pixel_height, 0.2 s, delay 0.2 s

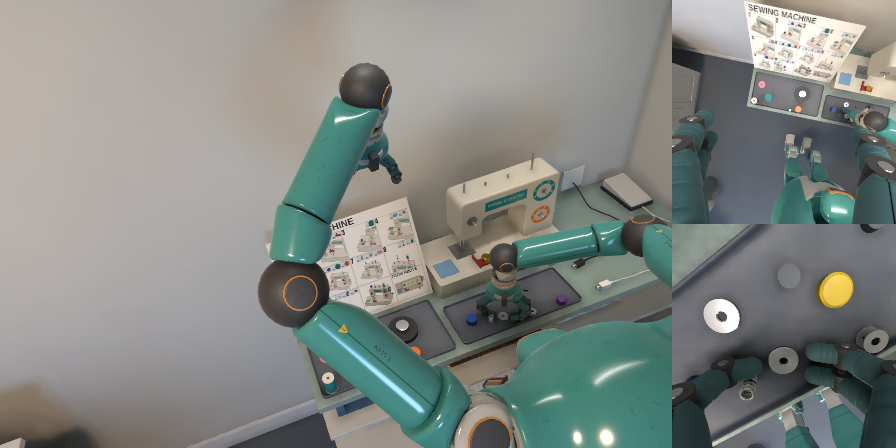R 277 1130 818, 5 100 -1, 98 -5 -22, 37, tips 0 -28 130, 12 26 131, -12 26 131. L -44 534 689, -14 96 24, 90 2 44, 126, tips 0 75 145, 12 -74 147, -12 -74 147. Base. Camera 1136, -11 65 75, 99 17 0

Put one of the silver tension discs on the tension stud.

R502315005500500500485t500507500i500492500m500492500 L360191601
